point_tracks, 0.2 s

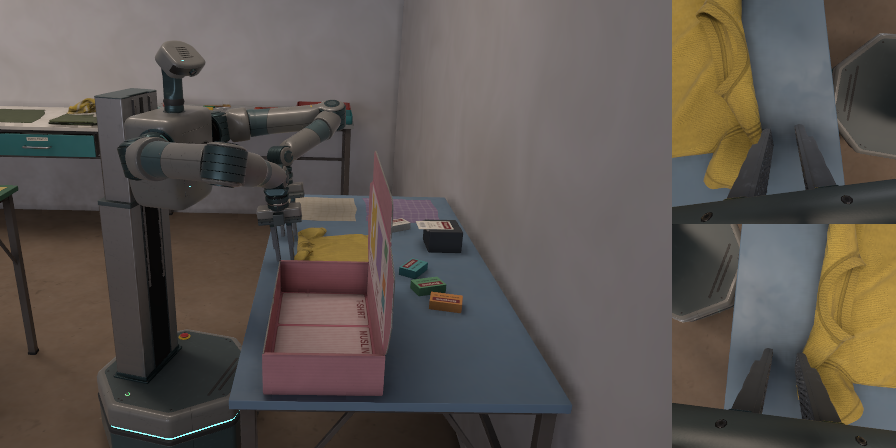R -156 99 1832, 9 91 41, 100 -9 -1, 30. L -159 28 2027, 9 97 21, -100 9 2, 30. Base. Camera 752, 3 -94 -34
0: (279.5, 219.5, 1.783)
1: (276.3, 255.8, 1.832)
2: (292.5, 254.3, 1.832)
10: (284.2, 196.6, 2.001)
11: (280.9, 231.9, 2.027)
12: (295.4, 230.5, 2.026)
base: (0.000, 0.000, 0.000)

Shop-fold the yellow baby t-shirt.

0: (277.5, 217.1, 1.780)
1: (271.1, 253.1, 1.829)
2: (287.5, 252.8, 1.829)
10: (282.6, 194.4, 1.998)
11: (276.4, 229.3, 2.023)
12: (291.0, 229.1, 2.024)
